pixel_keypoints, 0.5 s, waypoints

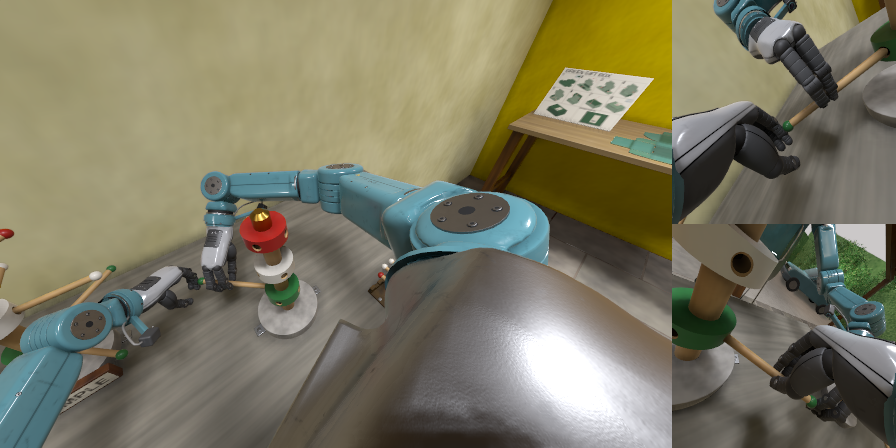R -257 139 541, 2 83 56, -12 56 -82, 8, tips 15 35 124, 21 57 126, 4 58 125. L -352 168 544, 8 52 85, -5 85 -52, 20, tips 15 -29 124, 21 -64 125, 4 -64 125. Base. Head -60 44. Camera 595, 0 -72 -69

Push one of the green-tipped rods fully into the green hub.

R378526500396580494392589506t501511496i500493497m500497498 L325577499357615496364587503t500500500i501499500m500499500 B500500500
